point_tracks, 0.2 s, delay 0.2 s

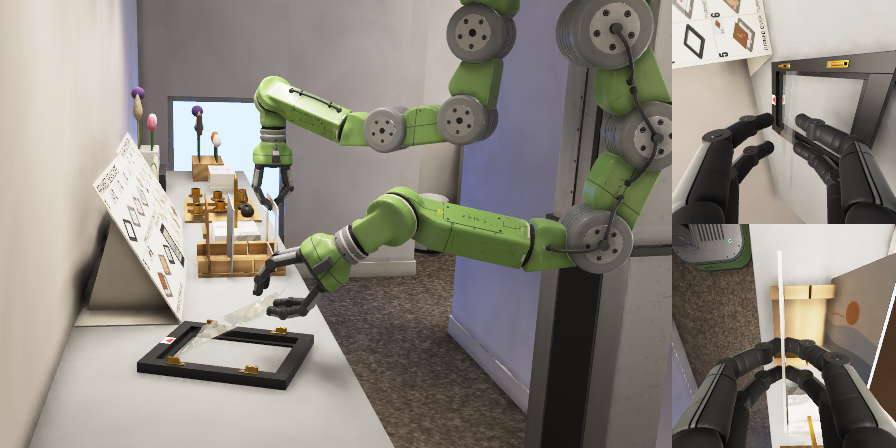R -153 -49 1767, -3 97 22, -98 1 -20, 0, tips 18 -7 145, 18 6 146, -18 6 145, -18 -7 145. L -108 119 1223, -81 52 27, 56 83 8, 22, tips 18 19 146, 18 -19 146, -18 -19 146, -18 19 147. Base. Camera 510, 4 -97 -23
0: (271.4, 152.3, 1.740)
1: (274.9, 202.3, 1.769)
2: (266.6, 202.4, 1.765)
3: (0.018, -0.007, 0.145)
4: (0.018, 0.006, 0.146)
5: (-0.018, 0.006, 0.145)
6: (-0.018, -0.007, 0.145)
10: (328.0, 258.1, 1.191)
11: (276.6, 305.4, 1.225)
12: (262.2, 284.4, 1.222)
13: (0.018, 0.019, 0.146)
14: (0.018, -0.019, 0.146)
15: (-0.018, -0.019, 0.146)
16: (-0.018, 0.019, 0.147)
base: (0.000, 0.000, 0.000)

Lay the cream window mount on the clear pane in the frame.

0: (271.7, 140.1, 1.733)
1: (275.1, 190.5, 1.761)
2: (266.8, 190.6, 1.757)
3: (0.018, 0.015, 0.132)
4: (0.018, -0.027, 0.123)
5: (-0.018, -0.026, 0.124)
6: (-0.018, 0.026, 0.123)
10: (324.5, 272.9, 1.197)
11: (287.6, 331.1, 1.232)
12: (268.8, 314.0, 1.231)
14: (0.018, -0.018, 0.146)
15: (-0.018, -0.018, 0.146)
16: (-0.018, 0.020, 0.146)
